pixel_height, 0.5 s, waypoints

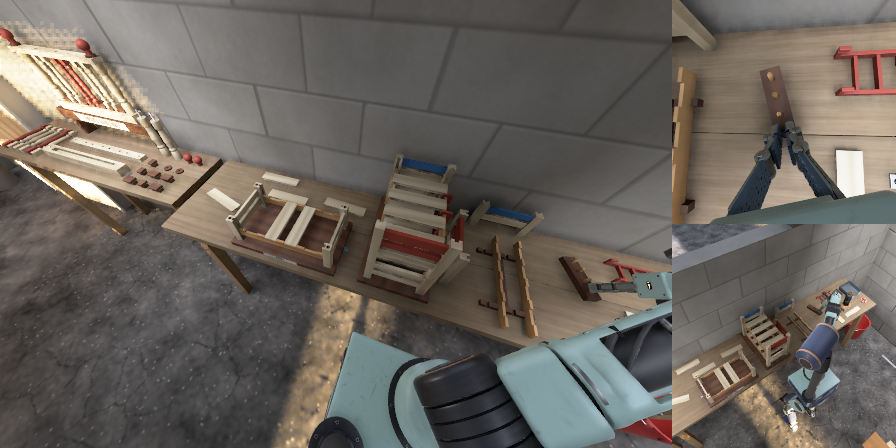R 805 661 258, 3 94 35, 100 0 -7, 9. Base. Camera 713, 0 80 61, 100 0 0

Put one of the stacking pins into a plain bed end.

R600274102498500500491 B500500500
